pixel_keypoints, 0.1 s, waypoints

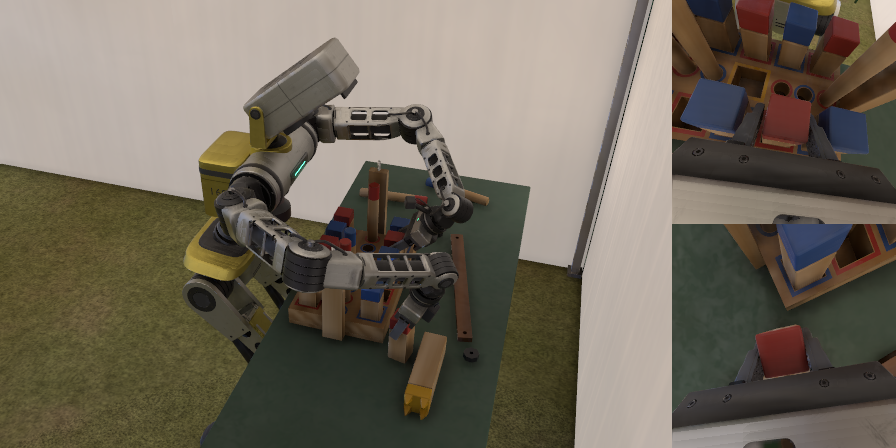R 145 231 1551, -32 65 69, 50 -50 71, 45. L 145 53 1772, -70 43 57, 30 -55 78, 52. Base. Camera 1162, 0 -82 -57

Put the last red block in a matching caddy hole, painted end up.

R585597495558654498568634493 L591492495558512496552534495 B500500500
